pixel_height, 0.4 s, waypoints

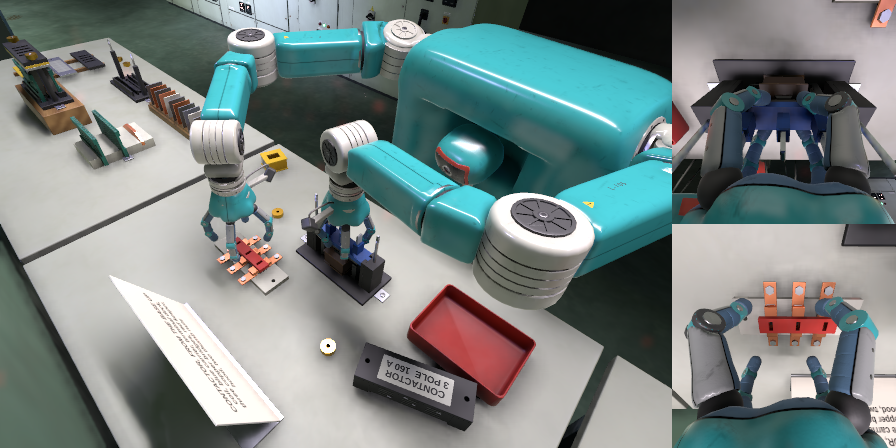R -172 524 492, 1 100 1, 2 1 -100, 89, tips 0 -51 123, 50 0 123, 0 51 123, -51 0 123. L 30 516 475, 0 100 0, -100 0 -2, 43, tips 0 27 123, 28 0 123, 0 -29 123, -30 0 123. Base. Camera 588, 2 70 71, 100 -3 0

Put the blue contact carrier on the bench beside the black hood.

R239234068500499500501t500499500i501500500m500499500r500500500 L343241073500499500485t500486495i481500492m500520493r519500492 B500500500
